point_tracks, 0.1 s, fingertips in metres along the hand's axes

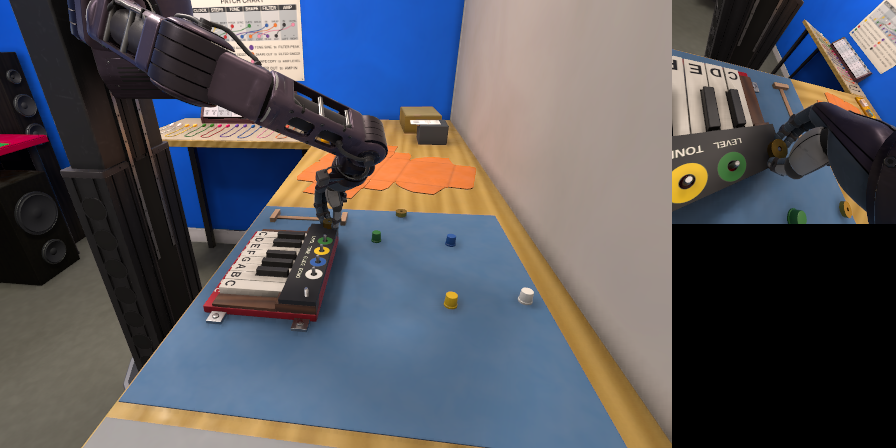R -12 -7 714, 2 89 46, -53 -38 76, 21, tips 13 22 105, 20 56 106, 5 56 106, -8 34 55, -18 33 50. Base. Camera 374, -2 -89 -46
0: (327.0, 161.3, 0.659)
1: (334.4, 223.6, 0.698)
2: (323.7, 215.9, 0.729)
3 thumb: (0.013, 0.022, 0.105)
4 index: (0.020, 0.056, 0.106)
5 middle: (0.005, 0.056, 0.106)
6 ring: (-0.008, 0.034, 0.055)
7 little: (-0.018, 0.033, 0.050)
base: (0.000, 0.000, 0.000)

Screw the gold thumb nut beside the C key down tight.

0: (326.8, 161.6, 0.659)
1: (331.9, 222.3, 0.705)
2: (325.7, 217.8, 0.723)
3 thumb: (0.013, 0.032, 0.102)
4 index: (0.019, 0.049, 0.104)
5 middle: (0.005, 0.050, 0.104)
7 little: (-0.017, 0.033, 0.049)
